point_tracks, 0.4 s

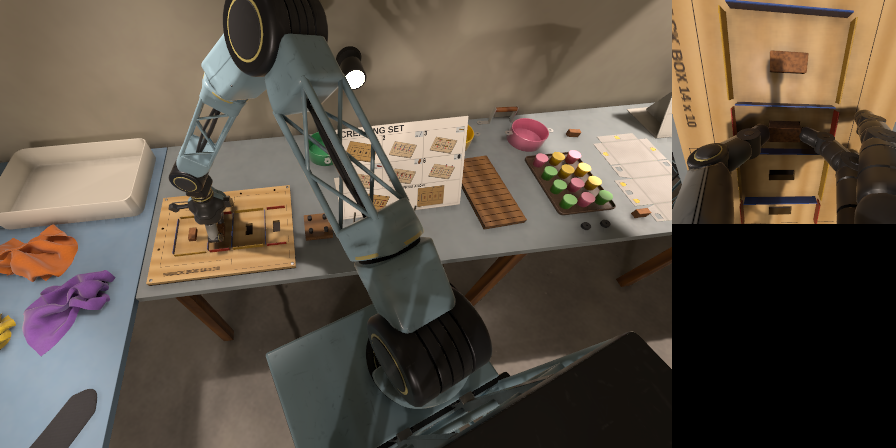R -375 13 1047, -5 52 85, -13 -85 51, 38, tips 0 -31 175, 30 100 175, 0 31 178, -30 99 175. Base. Head -25 56. Camera 923, 0 -55 -83
0: (207.8, 206.1, 0.945)
1: (218.0, 235.0, 1.032)
2: (219.0, 219.6, 1.062)
3: (0.000, -0.031, 0.175)
4: (0.030, 0.100, 0.175)
5: (0.000, 0.031, 0.178)
6: (-0.030, 0.099, 0.175)
base: (0.000, 0.000, 0.000)
head: (-0.437, 0.983)

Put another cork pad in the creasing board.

0: (207.4, 206.4, 0.944)
1: (217.7, 235.7, 1.031)
2: (218.7, 219.4, 1.062)
3: (0.000, -0.032, 0.176)
5: (0.000, 0.032, 0.178)
6: (-0.030, 0.100, 0.175)
